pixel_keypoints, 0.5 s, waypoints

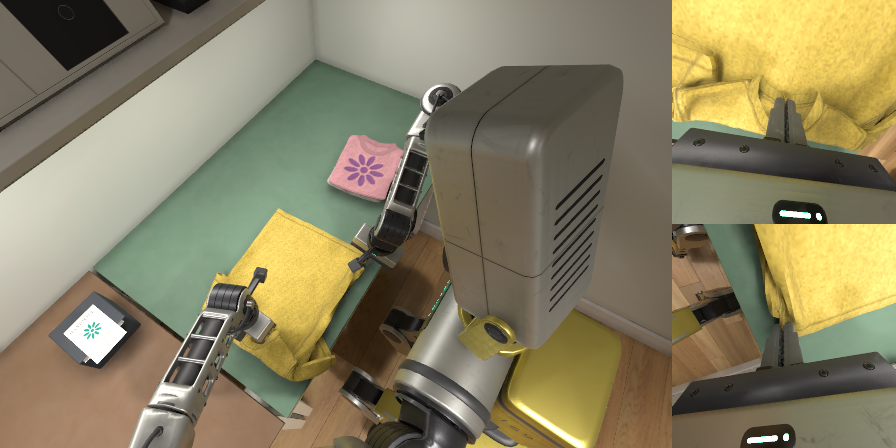R 79 91 873, -17 40 90, -82 -56 10, 3. L -179 236 778, 4 48 88, 83 47 -29, 2. Base. Camera 1595, -2 -51 -86

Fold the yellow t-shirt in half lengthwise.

R543522490534551490529546490 L391650445416661461411655458
